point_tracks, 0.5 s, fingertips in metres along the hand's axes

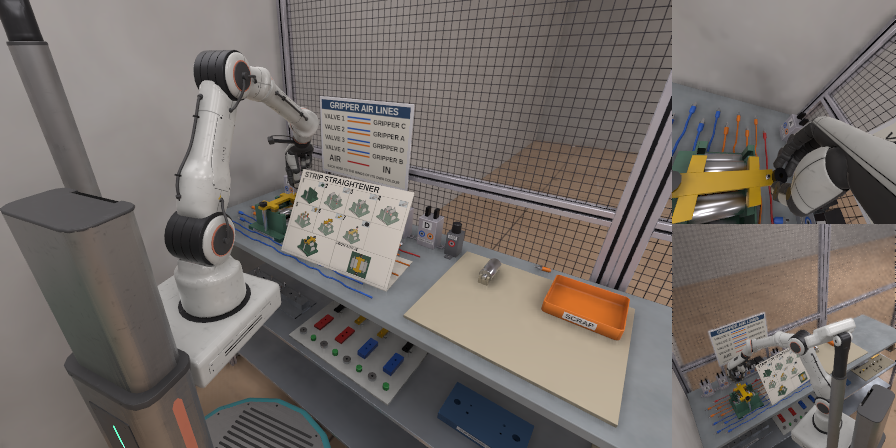R -161 -165 1364, 2 89 45, -28 -43 86, 18, tips 21 47 176, 34 87 178, 8 86 177, -14 61 79, -31 59 72. Base. Camera 640, -2 -89 -45
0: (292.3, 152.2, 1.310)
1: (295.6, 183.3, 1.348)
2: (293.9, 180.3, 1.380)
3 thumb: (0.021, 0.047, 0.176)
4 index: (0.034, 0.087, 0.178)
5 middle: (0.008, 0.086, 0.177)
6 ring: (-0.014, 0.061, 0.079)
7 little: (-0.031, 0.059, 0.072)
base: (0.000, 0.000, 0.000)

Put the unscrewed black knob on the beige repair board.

0: (321.4, 154.1, 1.278)
1: (323.0, 185.3, 1.322)
2: (321.8, 183.3, 1.341)
3 thumb: (0.023, 0.065, 0.171)
4 index: (0.032, 0.076, 0.175)
5 middle: (0.008, 0.080, 0.175)
6 ring: (-0.015, 0.061, 0.080)
7 little: (-0.030, 0.059, 0.073)
